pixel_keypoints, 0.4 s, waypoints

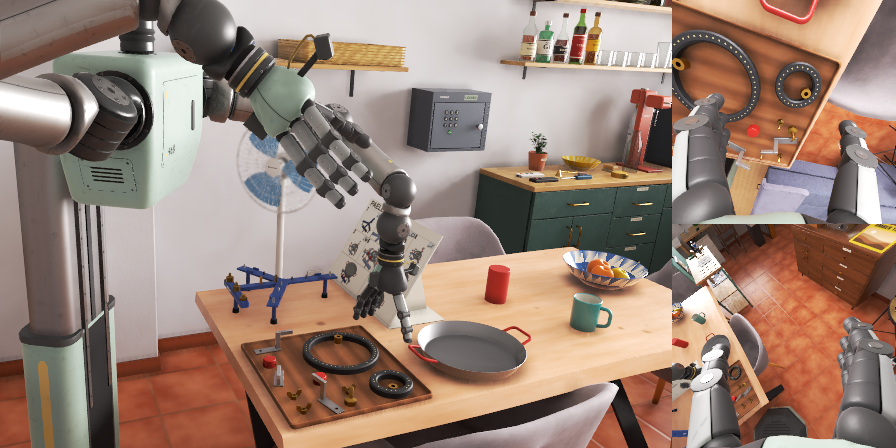R 23 -80 770, 76 62 20, -14 46 -87, 126, tips 0 -75 145, 23 74 147, 0 74 147, -23 74 147. L 112 228 1433, -6 96 27, 61 25 -75, 126, tips 0 76 145, 23 -74 147, 0 -74 147, -23 -74 147. Base. Camera 789, 6 -95 -29

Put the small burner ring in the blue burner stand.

R442307500523372500510438500 L552574501568666501529629504 B500500500
